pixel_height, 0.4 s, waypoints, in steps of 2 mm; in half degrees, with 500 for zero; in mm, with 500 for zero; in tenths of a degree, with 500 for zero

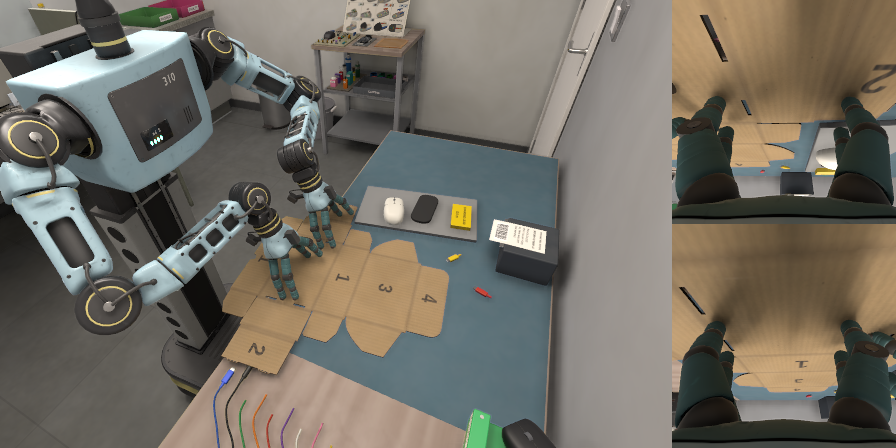R -118 645 546, 38 91 -15, 37 0 93, 112, tips 19 -67 131, 19 66 131, -19 66 131, -19 -67 131. L -36 645 699, 38 91 -15, 37 0 93, 112, tips 19 66 131, 19 -67 131, -19 -66 131, -19 66 131. Base. Camera 1467, -4 67 74, 100 6 0

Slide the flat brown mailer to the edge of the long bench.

R300267419502501500480t500513500i500488500m500487500r500513500 L335222418500500501478t500487500i500513501m500512500r500488500 B500500500
